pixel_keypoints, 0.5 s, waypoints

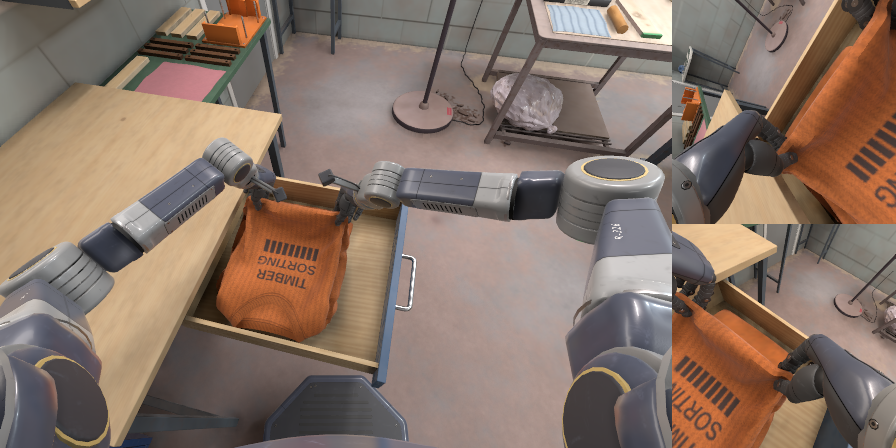R 6 -16 766, -33 67 67, -2 -71 70, 3, tips 15 36 125, 22 53 127, 5 54 126, -12 46 121, -27 49 110. L -199 -56 791, -30 59 75, -42 63 -66, 1, tips 21 -38 125, 21 -55 127, 6 -51 126, -11 -44 120, -28 -49 109. Base. Head 0 57. Camera 776, 0 -54 -84

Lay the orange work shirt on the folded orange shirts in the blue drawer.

R521432570504488564504481557t506539480i497476489m499488494r501497499l500501500 L438415570429466563432462556t498462480i498525489m499510494r500501500l500500500 B500500500 E500499
